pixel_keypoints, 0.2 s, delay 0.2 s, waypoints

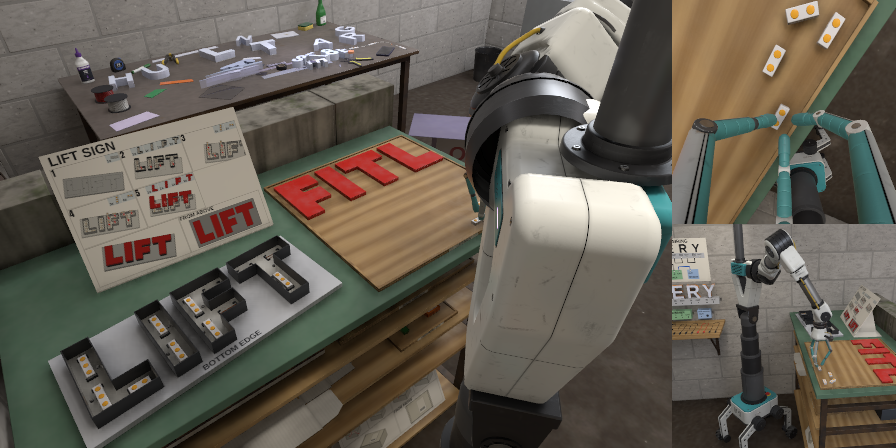R 355 -30 1090, 3 80 60, 58 47 -66, 21, tips 0 -17 199, 15 9 200, -15 9 199. Base. Camera 1549, -3 -80 -60

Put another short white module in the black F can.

R652422506636478508652492504t500500500i500499500m501499500 B500500500
